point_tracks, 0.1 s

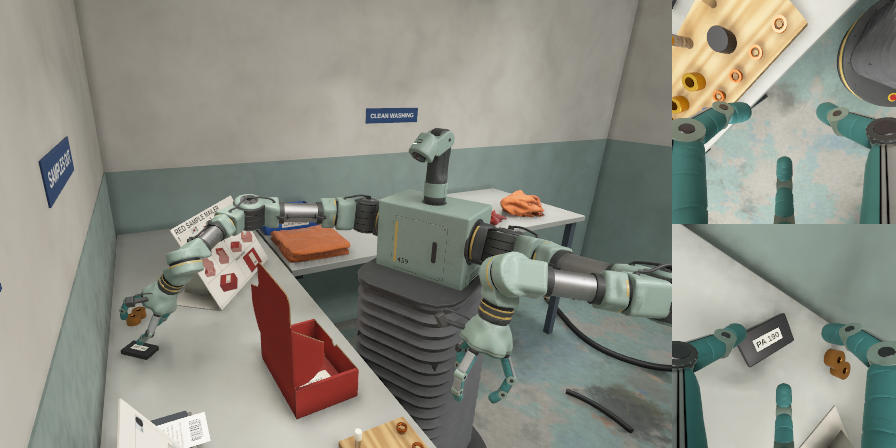R -512 269 1073, -60 73 31, -33 -59 74, 81, tips 0 -48 147, 42 24 146, -42 24 146. L 263 320 796, -21 95 21, -20 -26 95, 71, tips 0 43 146, 37 -22 146, -38 -21 146. Base. Camera 701, 2 -94 -33
0: (162.1, 293.9, 1.035)
1: (140.4, 340.0, 1.036)
2: (141.3, 310.6, 1.110)
3: (0.000, -0.048, 0.147)
4: (0.042, 0.024, 0.146)
5: (-0.042, 0.024, 0.146)
10: (487.6, 331.4, 0.770)
11: (458.3, 372.4, 0.838)
12: (482.2, 401.9, 0.753)
13: (0.000, 0.043, 0.146)
14: (0.037, -0.022, 0.146)
15: (-0.038, -0.021, 0.146)
base: (0.000, 0.000, 0.000)

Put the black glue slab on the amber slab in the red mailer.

0: (160.9, 296.3, 1.039)
1: (139.3, 342.4, 1.040)
2: (140.3, 312.8, 1.114)
3: (0.000, -0.049, 0.147)
4: (0.042, 0.024, 0.147)
5: (-0.041, 0.024, 0.146)
10: (487.7, 331.4, 0.770)
11: (458.3, 372.4, 0.838)
12: (482.3, 402.0, 0.752)
14: (0.038, -0.022, 0.146)
